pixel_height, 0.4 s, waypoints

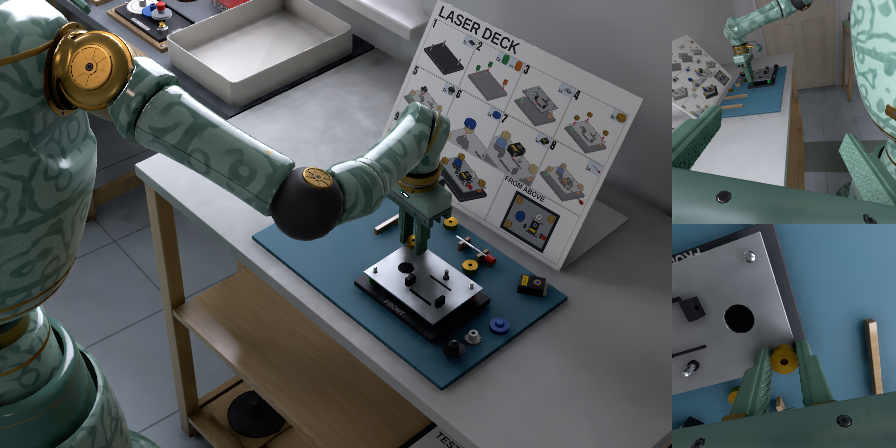R 119 1139 1279, 0 100 0, -62 0 79, 23. L -469 938 1585, 72 22 -66, -68 39 -62, 110. Base. Camera 1195, 0 65 76, 100 0 0

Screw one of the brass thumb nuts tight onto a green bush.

R413240056500608499477 L056029256 B500500500
